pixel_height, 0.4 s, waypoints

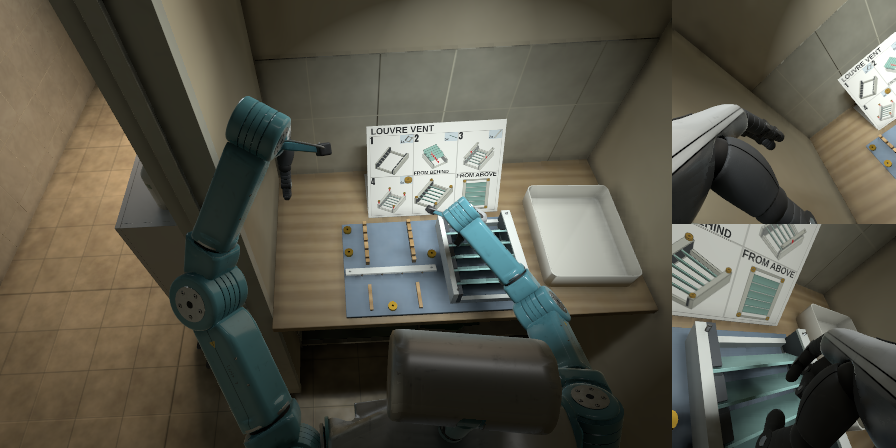R 328 1087 704, -2 100 -7, 74 6 67, 22, tips 16 21 106, 17 73 107, 6 44 74. L -116 613 554, 0 100 0, 12 0 -99, 96, tips 15 12 123, 21 -106 124, 4 -106 125. Base. Camera 1216, -3 82 57, 100 4 0

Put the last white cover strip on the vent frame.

R426244128496447505501t500500500i500500500m500500500 L284167603 B500500500
